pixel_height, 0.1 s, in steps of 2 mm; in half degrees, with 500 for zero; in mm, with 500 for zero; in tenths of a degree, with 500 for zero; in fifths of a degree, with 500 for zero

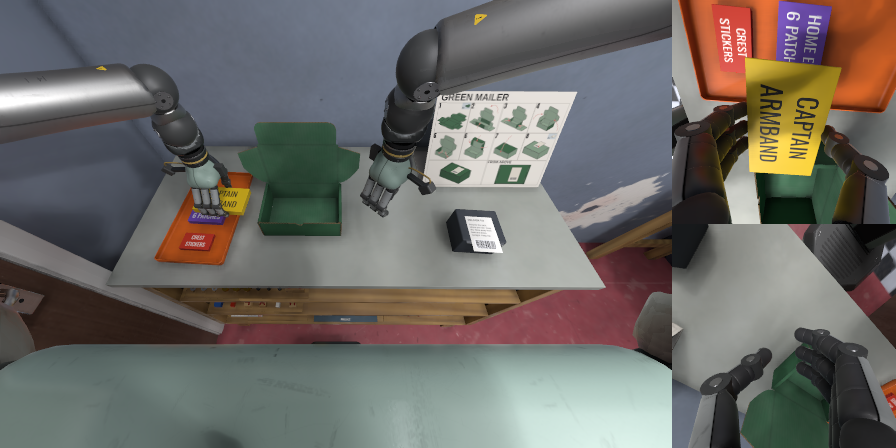R 116 447 356, 0 100 0, -71 1 -71, 26, tips 0 -23 145, 23 21 146, 0 21 146, -23 21 147. L -324 527 426, 0 100 1, 6 -1 100, 80, tips 0 51 145, 23 -46 147, 0 -47 147, -23 -47 147. Base. Head 0 57. Camera 1467, 0 84 54, 100 0 0

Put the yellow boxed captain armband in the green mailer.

R383199510500500500501t500500500i500499500m500499500r500500500 L227207472499499500485t500489500i500509500m500504500r500506500 B500500500
